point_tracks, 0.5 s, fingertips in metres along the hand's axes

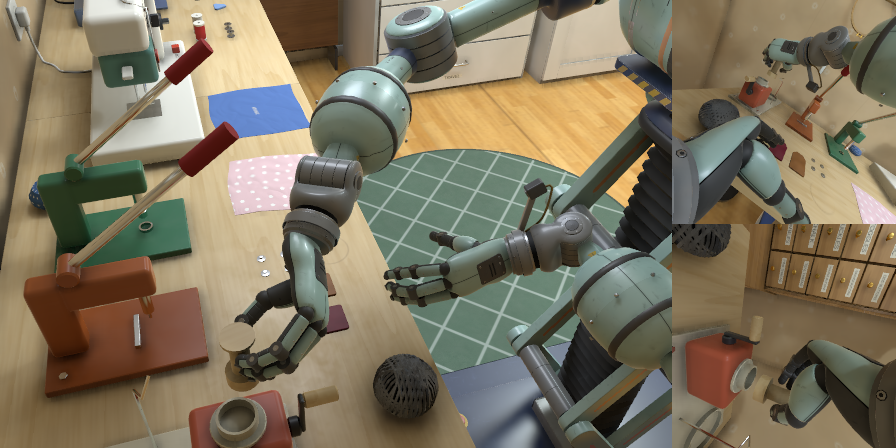R -96 140 661, -77 64 -8, 54 59 -60, 31, tips 15 23 124, 20 69 126, 4 68 125, -13 68 122. L 117 50 913, -70 -7 71, 63 -52 57, 96, tips 15 13 123, 21 -102 125, 4 -106 125, -12 -107 121. Camera 733, 0 -75 -67
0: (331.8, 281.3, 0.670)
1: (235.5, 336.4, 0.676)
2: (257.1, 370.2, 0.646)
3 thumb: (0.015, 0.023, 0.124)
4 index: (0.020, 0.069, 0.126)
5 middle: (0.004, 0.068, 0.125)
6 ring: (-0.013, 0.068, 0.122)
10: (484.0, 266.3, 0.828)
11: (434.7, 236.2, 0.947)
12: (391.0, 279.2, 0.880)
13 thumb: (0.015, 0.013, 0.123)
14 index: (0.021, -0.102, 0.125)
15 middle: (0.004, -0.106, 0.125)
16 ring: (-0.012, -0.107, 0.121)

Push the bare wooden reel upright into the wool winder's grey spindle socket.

0: (320.7, 306.1, 0.651)
1: (224.9, 368.2, 0.652)
2: (240.5, 393.8, 0.631)
3 thumb: (0.015, 0.044, 0.118)
4 index: (0.020, 0.056, 0.122)
5 middle: (0.004, 0.063, 0.124)
6 ring: (-0.012, 0.065, 0.122)
10: (484.1, 266.2, 0.828)
11: (434.9, 236.1, 0.947)
12: (391.1, 279.1, 0.880)
14 index: (0.022, -0.106, 0.124)
16 ring: (-0.013, -0.106, 0.121)
